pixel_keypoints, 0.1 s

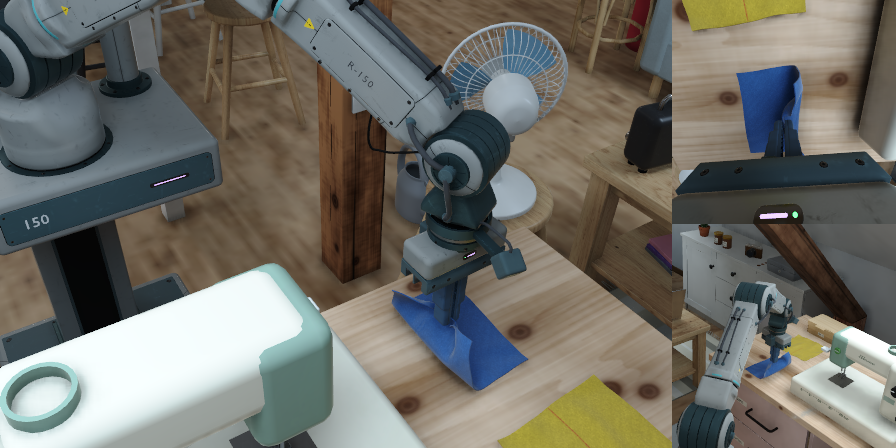R 132 104 850, 1 78 63, -85 34 -41, 3. Camera 1428, -1 -78 -62

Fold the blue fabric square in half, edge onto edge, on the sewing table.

R635515525632622524616635522
